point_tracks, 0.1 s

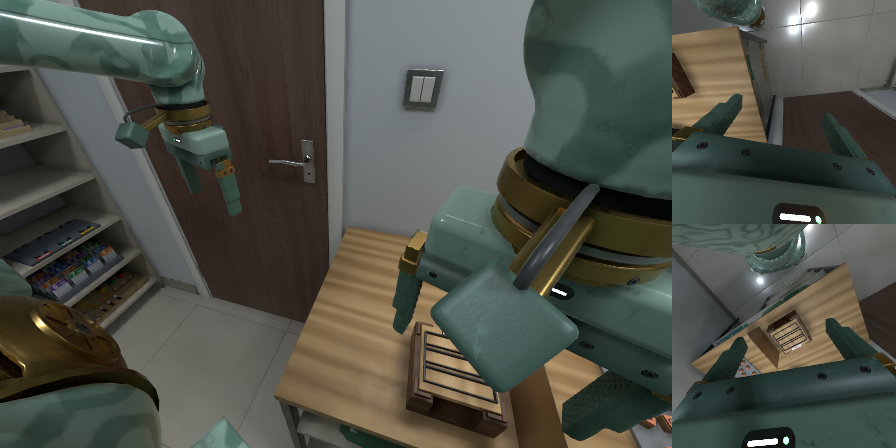R 107 101 194, 0 80 60, -80 -36 48, 110. L -217 -49 459, 0 80 60, -80 -36 48, 110. Base. Head 37 37. Camera 585, 0 -80 -60
0: (563.2, 233.5, 0.122)
1: (588.4, 420.0, 0.164)
2: (398.5, 312.3, 0.225)
10: (189.2, 125.8, 0.387)
11: (192.3, 184.7, 0.490)
12: (235.1, 207.3, 0.429)
base: (0.000, 0.000, 0.000)
head: (0.637, 0.647)

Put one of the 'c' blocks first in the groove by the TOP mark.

0: (561.7, 233.1, 0.123)
1: (587.2, 419.2, 0.164)
2: (398.0, 311.9, 0.226)
10: (189.3, 125.9, 0.388)
11: (192.3, 184.7, 0.491)
12: (235.0, 207.4, 0.429)
base: (0.022, -0.028, 0.101)
